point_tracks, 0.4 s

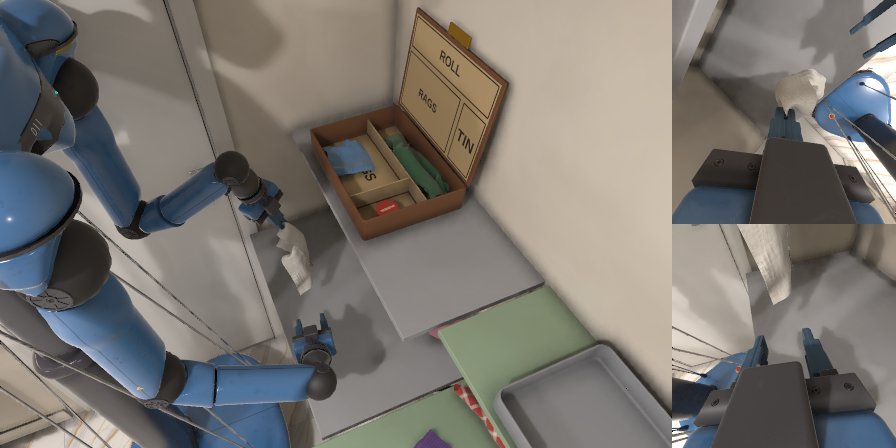R -63 254 1182, -12 -36 93, 97 -25 3, 51. L -141 -3 1158, 37 52 77, -53 80 -28, 3. Base. Camera 1196, -5 -65 -75
0: (314.3, 350.7, 1.071)
1: (297.0, 325.6, 1.181)
2: (323.9, 318.5, 1.183)
10: (255.0, 194.7, 1.065)
11: (276.4, 225.4, 1.154)
12: (281.6, 218.0, 1.161)
base: (0.000, 0.000, 0.000)

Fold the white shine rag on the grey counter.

0: (314.4, 350.8, 1.071)
1: (297.1, 325.6, 1.181)
2: (323.9, 318.5, 1.183)
10: (252.5, 194.8, 1.063)
11: (274.8, 225.9, 1.151)
12: (278.5, 217.2, 1.162)
